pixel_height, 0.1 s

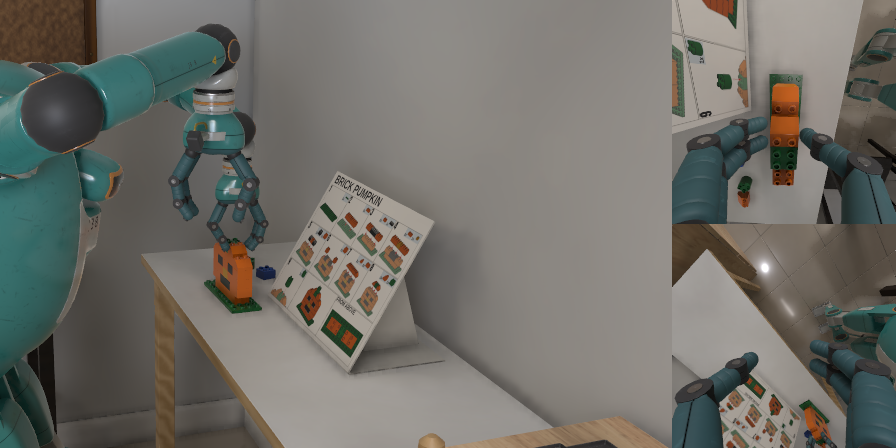R -166 355 1365, 1 100 1, -98 1 20, 56, tips 0 -37 146, 12 36 147, -12 36 147. L -178 555 1872, 2 100 0, -92 2 -39, 34, tips 0 26 144, 12 -26 146, -12 -25 146. Base. Camera 681, 1 26 97, 100 -4 0

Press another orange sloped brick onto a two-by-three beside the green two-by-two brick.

R213209326500500500500t500500500i500500500m500500501 L238232144500488500521t500511500i500491500m500490500 B500500500
